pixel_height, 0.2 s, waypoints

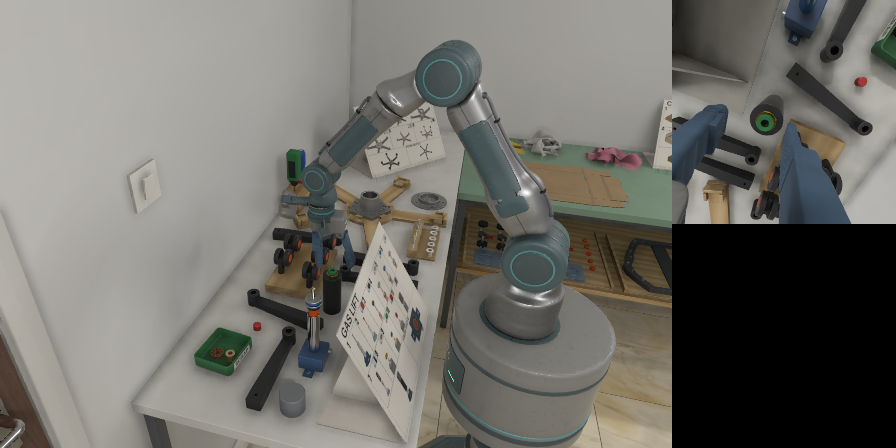R -28 751 1060, 0 100 0, -99 0 16, 66. Base. Camera 908, 1 52 86, 100 -1 0

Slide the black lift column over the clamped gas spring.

R321271123 B500500500
